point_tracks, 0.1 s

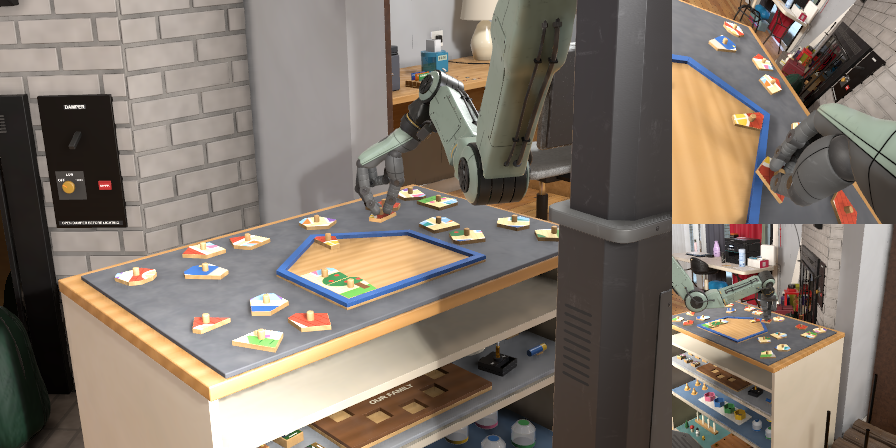R 93 -38 1836, 5 95 32, -95 -6 32, 3, tips 19 45 149, 31 65 150, 8 68 150, -13 49 76. Base. Camera 615, -5 -95 -31
0: (378.4, 147.1, 1.798)
1: (385.9, 204.7, 1.833)
2: (375.1, 204.2, 1.840)
3: (0.019, 0.045, 0.149)
4: (0.031, 0.065, 0.150)
5: (0.008, 0.068, 0.150)
6: (-0.013, 0.049, 0.076)
base: (0.000, 0.000, 0.000)

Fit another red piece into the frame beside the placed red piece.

0: (368.0, 149.2, 1.786)
1: (375.1, 207.2, 1.822)
2: (365.3, 207.1, 1.825)
3: (0.019, 0.047, 0.148)
4: (0.030, 0.064, 0.150)
5: (0.008, 0.067, 0.149)
6: (-0.013, 0.049, 0.075)
